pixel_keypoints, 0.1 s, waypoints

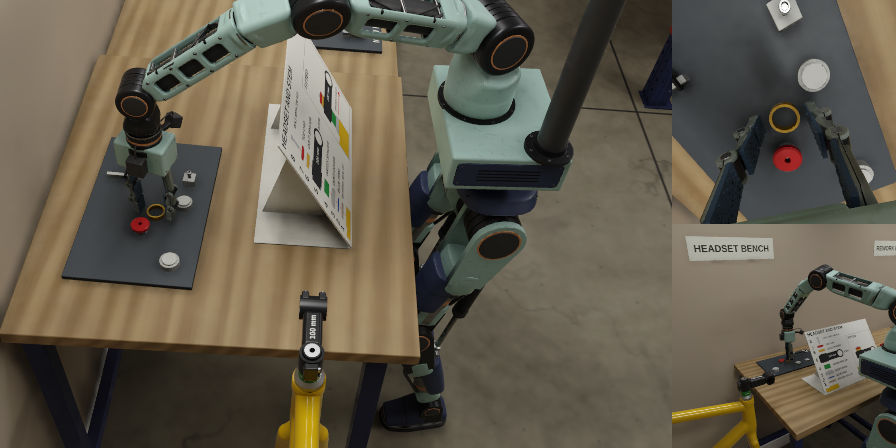R -356 -35 1502, -8 66 75, 96 25 -12, 52. Base. Camera 1167, 8 -66 -75

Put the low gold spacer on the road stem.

R313405500312468498327475501 B500500500
